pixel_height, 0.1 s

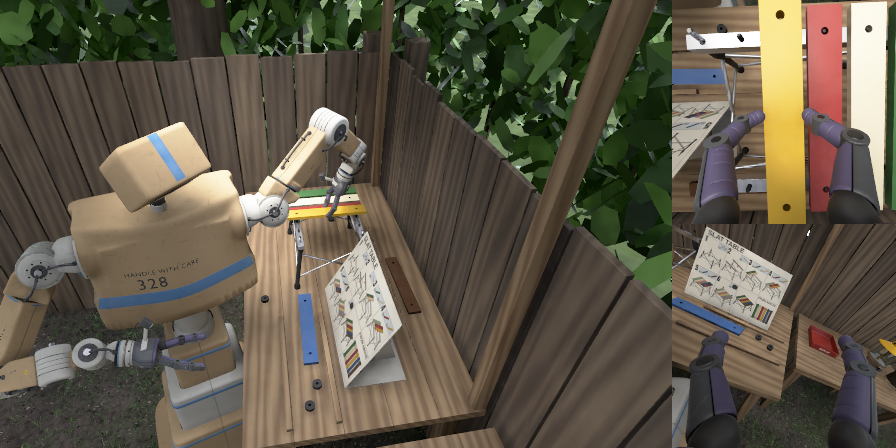R -326 859 628, 95 22 21, 28 -39 -88, 126, tips 0 -74 146, 0 74 147. L -25 898 1295, -40 91 -6, -17 0 99, 42, tips 0 29 146, 0 -30 146. Base. Camera 1151, 1 60 80, 100 -1 0

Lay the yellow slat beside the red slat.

R199350292 L326209253500500500485t500486496i500521494 B500500500
